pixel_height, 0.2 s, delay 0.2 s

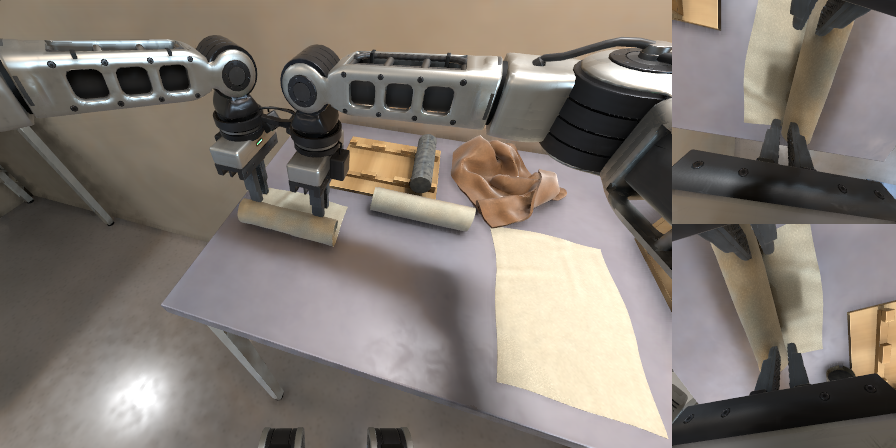R -27 343 344, 0 100 0, 31 0 95, 12. L -141 343 382, 0 100 -1, -32 -1 -95, 12. Base. Head 0 49. Camera 396, 0 75 66, 100 0 0

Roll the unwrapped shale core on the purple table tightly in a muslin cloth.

R318204061 L255189061500500500500 B500500500
